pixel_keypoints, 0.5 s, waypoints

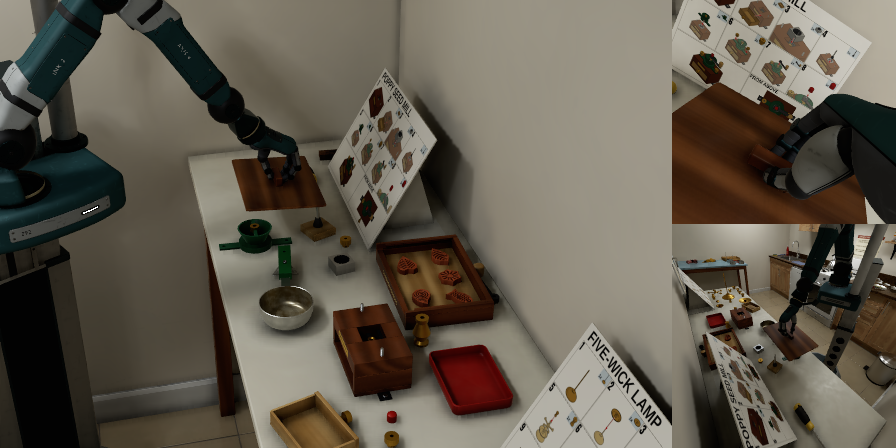R -128 -111 2267, -6 72 69, 98 -7 17, 11, tips 15 33 124, 21 58 126, 4 60 125. Base. Camera 1245, -1 -86 -51

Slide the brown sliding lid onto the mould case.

R443360500436423500446423500t502515495i499489496m500496498 B652502519
